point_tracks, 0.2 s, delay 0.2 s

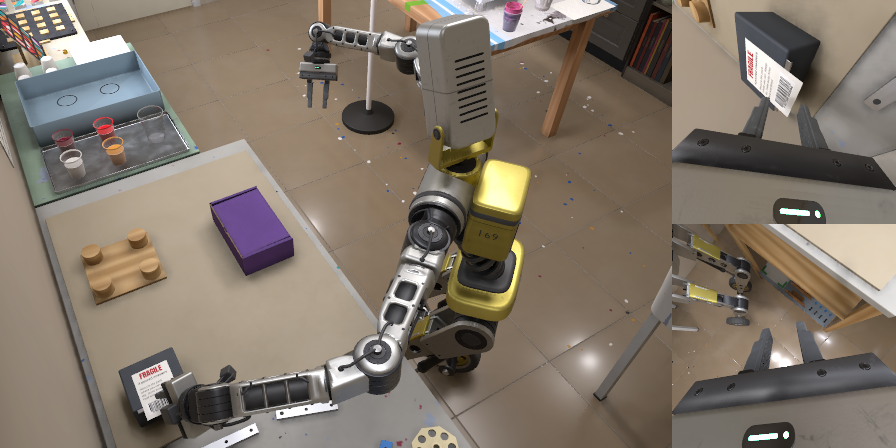R -57 -367 1787, -6 98 20, -99 -8 11, 35. L -335 361 1156, -62 25 74, 39 92 1, 40. Base. Camera 1196, 0 -69 -72
0: (318.4, 62.7, 1.763)
1: (325.1, 103.7, 1.784)
2: (307.5, 102.6, 1.790)
10: (192.3, 403.7, 1.067)
11: (171.7, 418.9, 1.156)
12: (160.0, 391.2, 1.156)
base: (0.000, 0.000, 0.000)

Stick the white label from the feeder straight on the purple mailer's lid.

0: (318.6, 62.7, 1.763)
1: (325.3, 103.7, 1.784)
2: (307.7, 102.6, 1.790)
10: (191.0, 401.2, 1.087)
11: (170.5, 416.3, 1.176)
12: (159.1, 389.0, 1.176)
